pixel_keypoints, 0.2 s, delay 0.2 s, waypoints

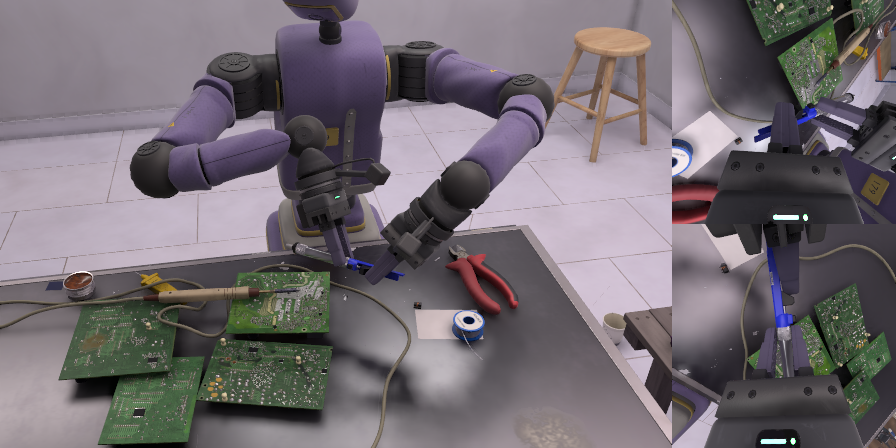R 9 45 965, 30 95 3, -41 16 -90, 17. L 56 71 934, -63 68 37, -67 -72 19, 0. Camera 735, -2 -83 -56

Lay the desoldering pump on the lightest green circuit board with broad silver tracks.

R481429499510544490505549506 L584482508521560509530575509
